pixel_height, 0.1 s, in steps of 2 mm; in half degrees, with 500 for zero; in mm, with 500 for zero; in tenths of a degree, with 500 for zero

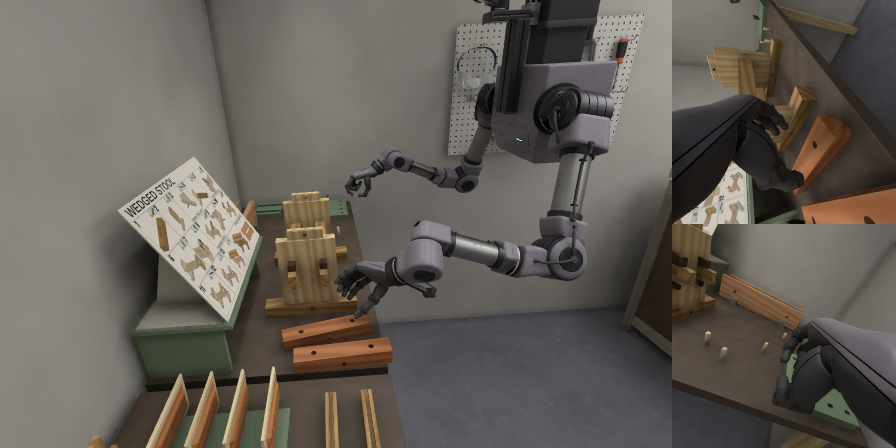R 53 496 1393, -29 94 -20, -96 -29 5, 8, tips 15 30 108, 22 63 110, 5 43 74, -11 40 66, -27 38 59. L 14 529 714, -68 71 -18, 25 0 -97, 66, tips 15 -6 124, 24 -87 125, 5 -87 125, -14 -88 122, -37 -87 109. Base. Camera 1416, -2 40 91, 100 5 0

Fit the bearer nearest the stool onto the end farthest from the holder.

R354196460500500500501t500500500i500500500m500500500r500500500l500500499 L348307438t500500500i500500500m500500500r500500500l500500500 B500500500
